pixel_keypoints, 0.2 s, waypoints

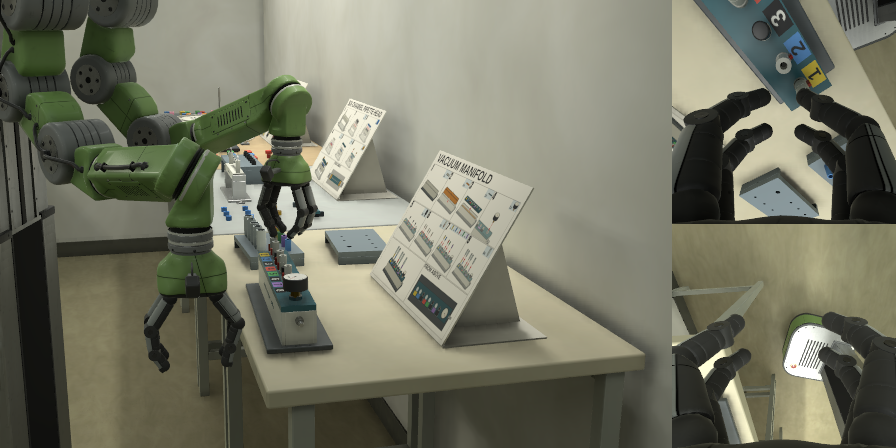R -194 179 1177, 0 97 23, -98 4 -20, 68, tips 18 -42 146, 18 42 146, -18 42 146, -18 -42 147. L -97 10 1687, -2 97 22, -89 -12 43, 22, tips 19 18 148, 18 -20 147, -18 -19 146, -18 19 146. Base. Camera 1384, 0 -97 -23

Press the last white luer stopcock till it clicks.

R358569500394691500327697499t500500500i500501500m500500500r500499500 L449404497439492499461496497t501510503i500500500m500500500r500500500 B500500500
